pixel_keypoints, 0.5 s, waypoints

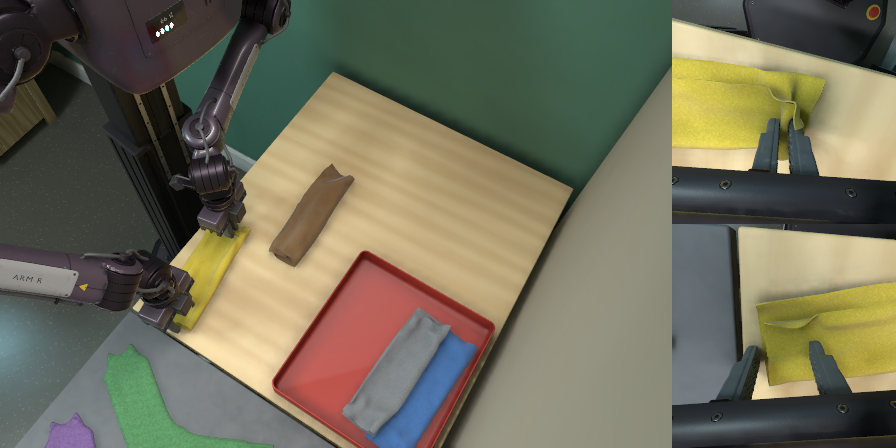R -310 183 1196, 6 47 88, 39 -82 41, 48. L -227 12 1286, 3 50 86, 40 -80 45, 9. Base. Camera 1957, 2 -48 -88

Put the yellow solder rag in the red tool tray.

R328601504339654505354613503 L384462500397501499392513501 B500500500
